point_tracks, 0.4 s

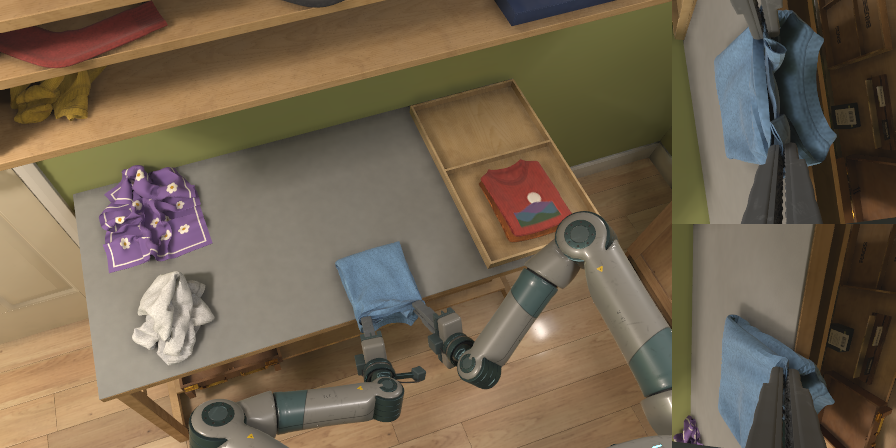R 204 205 1446, -36 -37 86, 18 87 45, 4. L 76 242 1427, -9 -44 89, 18 87 45, 4. Base. Camera 2191, -1 -49 -87
0: (443.5, 332.6, 1.343)
1: (417.5, 302.8, 1.440)
2: (418.6, 310.7, 1.451)
10: (373.8, 354.7, 1.319)
11: (367.0, 326.9, 1.432)
12: (365.5, 318.9, 1.421)
base: (0.000, 0.000, 0.000)

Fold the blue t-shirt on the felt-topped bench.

0: (443.7, 333.6, 1.345)
1: (417.8, 304.1, 1.443)
2: (418.7, 310.6, 1.452)
10: (374.1, 355.2, 1.322)
11: (367.1, 326.3, 1.433)
12: (365.8, 319.8, 1.424)
